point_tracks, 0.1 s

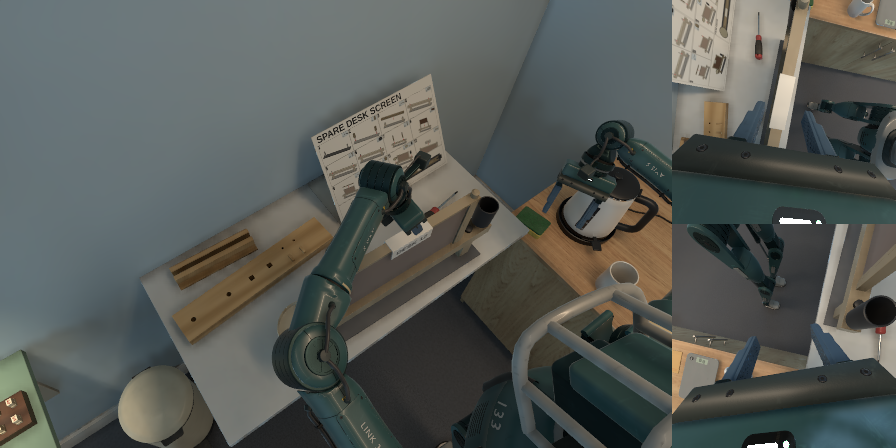R 538 -21 1113, -28 82 51, -85 -45 26, 72. L 145 -12 953, 34 28 90, 54 72 -42, 52. Base. Camera 1220, 0 -51 -86
0: (590.9, 169.8, 1.052)
1: (581.9, 222.9, 1.101)
2: (544.0, 205.6, 1.125)
10: (393.2, 198.0, 0.845)
11: (417.5, 230.2, 0.938)
12: (395.8, 204.5, 0.968)
base: (0.000, 0.000, 0.000)

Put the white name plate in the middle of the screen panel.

0: (590.8, 169.8, 1.052)
1: (581.8, 222.9, 1.101)
2: (543.9, 205.5, 1.124)
10: (393.2, 197.1, 0.843)
11: (417.8, 229.6, 0.935)
12: (396.0, 203.8, 0.966)
